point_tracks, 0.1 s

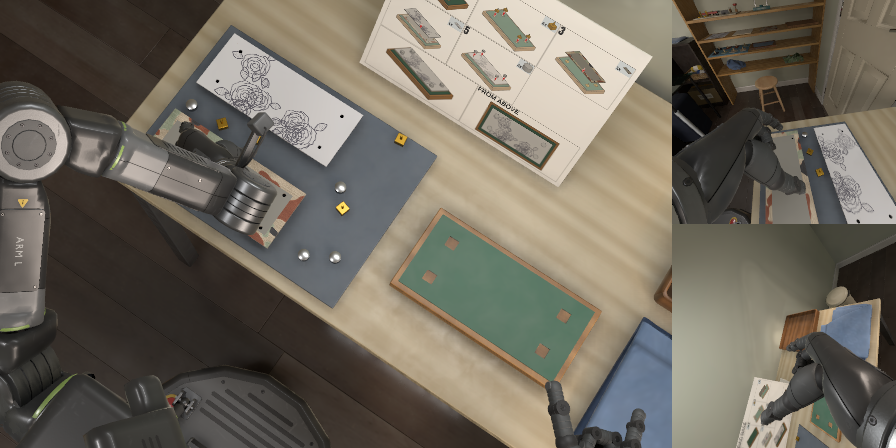R 281 195 960, 17 -90 40, 87 32 36, 72, tips 15 -12 123, 16 105 124, 6 44 75, -10 40 66, -21 39 60. L -181 -129 1379, 17 -23 96, 92 39 -7, 62, tips 15 5 124, 16 -98 125, 7 -44 75, -10 -40 66, -22 -39 60. Base. Camera 1498, 1 -26 -97
0: (590.4, 520.8, 0.912)
1: (563.0, 394.3, 0.943)
2: (628.7, 415.6, 0.977)
3: (0.015, -0.012, 0.123)
4: (0.016, 0.105, 0.124)
5: (0.006, 0.044, 0.075)
6: (-0.010, 0.040, 0.066)
7: (-0.021, 0.039, 0.060)
10: (192.9, 151.1, 1.264)
11: (241.8, 149.2, 1.376)
12: (193.5, 129.0, 1.381)
13: (0.015, 0.005, 0.124)
14: (0.016, -0.098, 0.125)
15: (0.007, -0.044, 0.075)
16: (-0.010, -0.040, 0.066)
17: (-0.022, -0.039, 0.060)
base: (0.000, 0.000, 0.000)

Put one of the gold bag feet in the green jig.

0: (590.3, 520.3, 0.913)
1: (563.0, 393.9, 0.944)
2: (628.5, 415.2, 0.977)
4: (0.016, 0.106, 0.124)
5: (0.006, 0.043, 0.075)
10: (196.7, 151.1, 1.281)
11: (240.1, 147.3, 1.394)
12: (201.7, 131.2, 1.399)
13: (0.015, -0.007, 0.124)
14: (0.016, -0.086, 0.125)
15: (0.006, -0.044, 0.075)
17: (-0.021, -0.039, 0.060)
